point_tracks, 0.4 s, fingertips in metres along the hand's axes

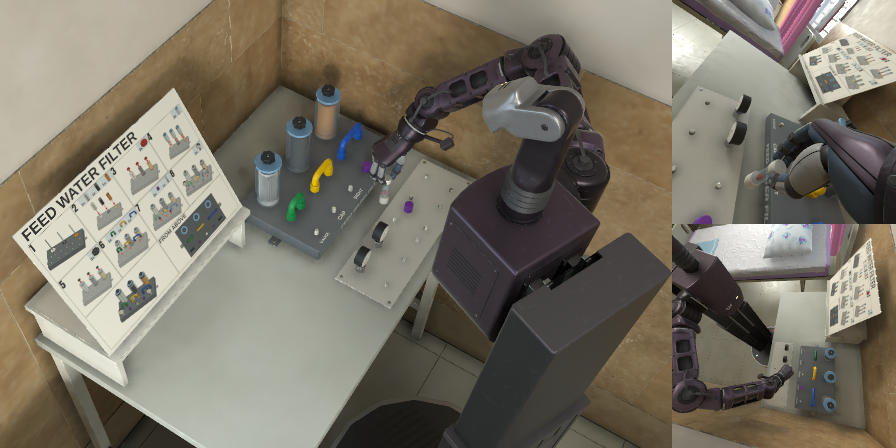R 112 -102 1762, -7 59 80, -87 36 -34, 14, tips 13 25 105, 20 51 105, 5 51 106, -8 34 51, -17 33 46. Base. Camera 1475, 7 -60 -80
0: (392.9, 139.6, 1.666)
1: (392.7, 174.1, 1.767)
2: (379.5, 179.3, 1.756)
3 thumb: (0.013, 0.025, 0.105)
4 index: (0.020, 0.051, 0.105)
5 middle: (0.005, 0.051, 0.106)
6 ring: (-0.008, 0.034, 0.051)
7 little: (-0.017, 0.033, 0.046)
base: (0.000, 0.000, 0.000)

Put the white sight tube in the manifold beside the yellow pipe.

0: (362.1, 121.8, 1.677)
1: (360.6, 157.9, 1.776)
2: (352.8, 160.9, 1.769)
3 thumb: (0.013, 0.035, 0.101)
4 index: (0.019, 0.046, 0.104)
5 middle: (0.005, 0.046, 0.103)
6 ring: (-0.009, 0.035, 0.048)
7 little: (-0.017, 0.034, 0.044)
